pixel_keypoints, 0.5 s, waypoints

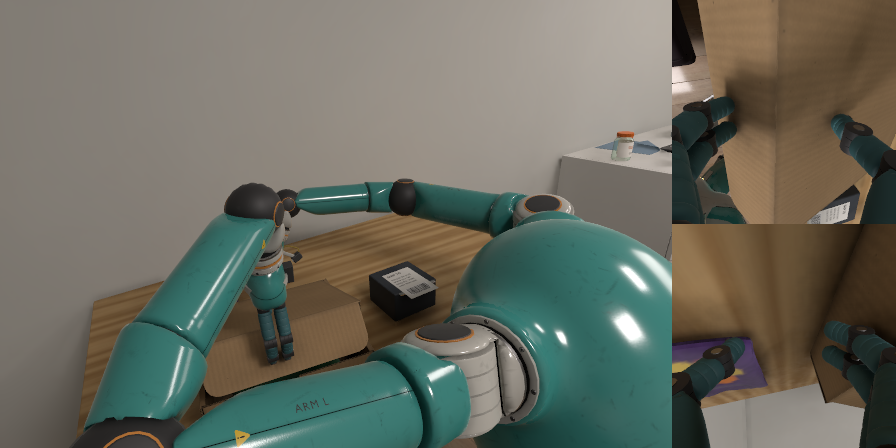R -200 171 940, -34 94 2, 41 17 -90, 66, tips 0 -42 146, 12 41 147, -12 41 147. L -104 174 626, 0 81 58, -34 -55 76, 80, tips 0 49 146, 12 -48 146, -12 -49 146. Base. Camera 1362, -9 -92 -39

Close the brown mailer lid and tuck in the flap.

R435534500415593503422612496t500500500i500500500m500500499 L428585513430625515442693530t500500500i500500501m500501501 B500500500
